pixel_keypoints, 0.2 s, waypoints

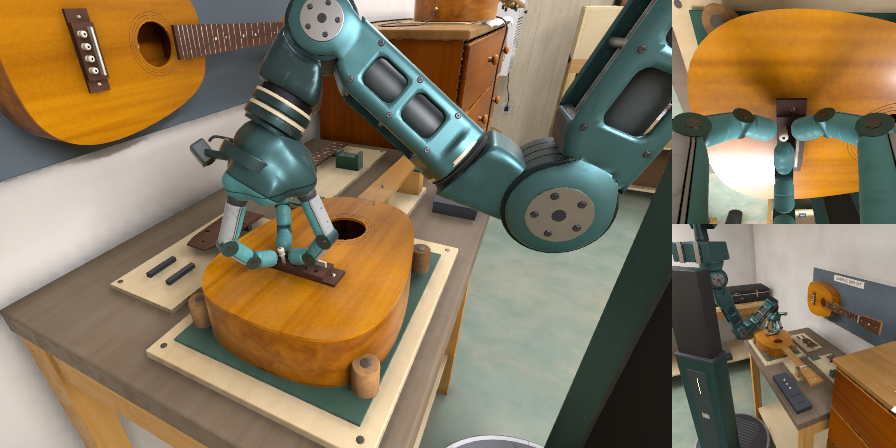R -60 41 444, 5 86 52, 83 -32 45, 17, tips 0 -17 136, 14 8 136, -14 8 136. Base. Camera 343, -2 -87 -50

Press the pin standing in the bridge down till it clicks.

R435401498434554498459541494t500500500i500501500m500500500 B500500500
